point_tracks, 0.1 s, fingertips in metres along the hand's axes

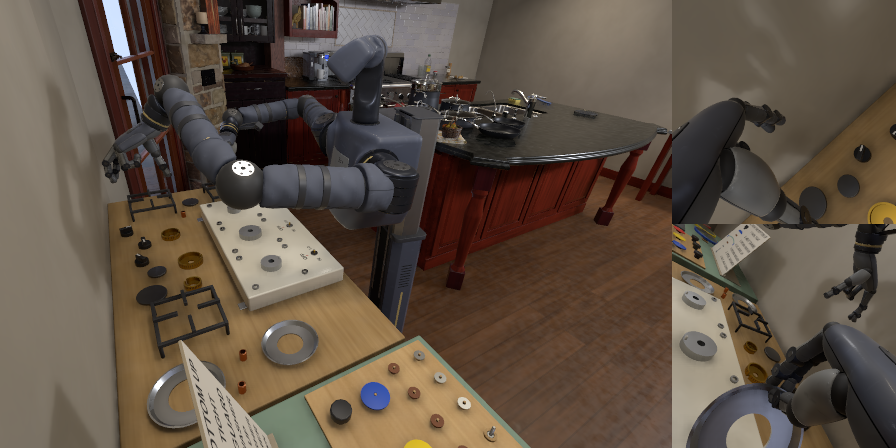R -370 -190 1178, -4 100 2, 5 3 -100, 0, tips 16 39 124, 24 51 125, 6 53 125, -10 43 56, -22 41 51. L -482 -123 854, -5 86 50, 94 -12 31, 96, tips 15 12 123, 24 -105 124, 6 -106 125, -10 -40 66, -22 -39 60. Base. Camera 645, 5 -86 -50
0: (227.4, 132.0, 1.175)
1: (227.2, 167.7, 1.188)
2: (225.6, 166.9, 1.168)
3 thumb: (0.016, 0.039, 0.124)
4 index: (0.024, 0.051, 0.125)
5 middle: (0.006, 0.053, 0.125)
6 ring: (-0.010, 0.043, 0.056)
7 little: (-0.022, 0.041, 0.051)
10: (128.1, 124.5, 0.794)
11: (165.8, 171.7, 0.871)
12: (113.3, 175.2, 0.836)
13 thumb: (0.015, 0.012, 0.123)
14 index: (0.024, -0.105, 0.124)
15 middle: (0.006, -0.106, 0.125)
16 ring: (-0.010, -0.040, 0.066)
17 little: (-0.022, -0.039, 0.060)
base: (0.000, 0.000, 0.000)

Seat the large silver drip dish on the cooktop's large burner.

0: (227.3, 132.9, 1.176)
1: (227.3, 168.7, 1.189)
2: (225.8, 167.9, 1.169)
3 thumb: (0.019, 0.056, 0.117)
4 index: (0.022, 0.043, 0.122)
5 middle: (0.006, 0.048, 0.122)
6 ring: (-0.010, 0.042, 0.056)
7 little: (-0.021, 0.041, 0.052)
10: (127.9, 125.9, 0.792)
11: (165.6, 173.0, 0.870)
12: (113.1, 176.6, 0.834)
13 thumb: (0.015, 0.009, 0.124)
14 index: (0.024, -0.100, 0.125)
15 middle: (0.006, -0.103, 0.125)
17 little: (-0.021, -0.039, 0.061)
